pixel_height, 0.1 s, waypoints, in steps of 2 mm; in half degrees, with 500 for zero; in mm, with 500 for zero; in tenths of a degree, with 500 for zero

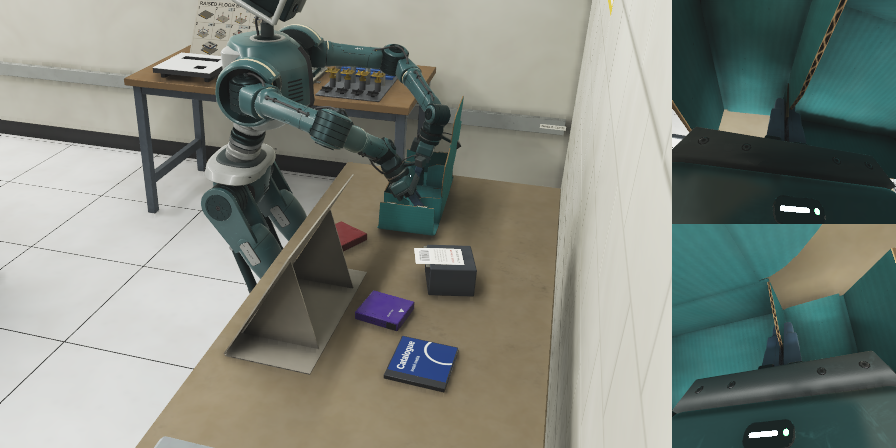R 259 916 1849, 59 79 -16, -27 0 -96, 2. L 263 918 2101, -23 97 5, -26 -1 -97, 2. Base. Camera 1757, 1 46 89, 100 -1 0

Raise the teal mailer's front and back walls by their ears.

R423212417498500491498 L415176416500500499498 B501500500
